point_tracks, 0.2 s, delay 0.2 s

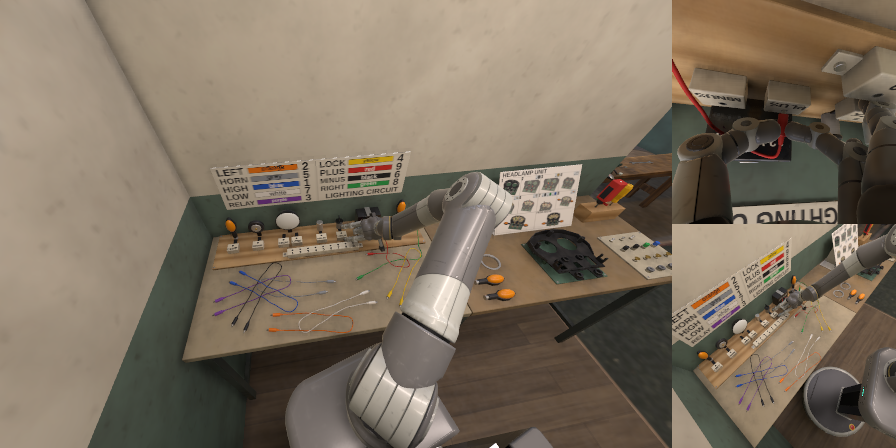R 130 18 1161, -26 1 96, -93 26 -26, 4, tips 0 -16 160, 30 94 176, 0 11 161, -30 95 176. Base. Camera 891, 0 -71 -71
0: (373.2, 227.0, 1.046)
1: (364.9, 226.2, 1.164)
2: (360.4, 227.5, 1.158)
3: (0.000, -0.016, 0.160)
4: (0.030, 0.094, 0.176)
5: (0.000, 0.011, 0.161)
6: (-0.030, 0.095, 0.176)
base: (0.000, 0.000, 0.000)

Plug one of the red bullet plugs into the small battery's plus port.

0: (373.2, 228.9, 1.052)
1: (364.7, 228.2, 1.170)
2: (360.8, 229.4, 1.165)
3: (0.000, 0.002, 0.148)
4: (0.030, 0.095, 0.176)
5: (0.000, -0.016, 0.143)
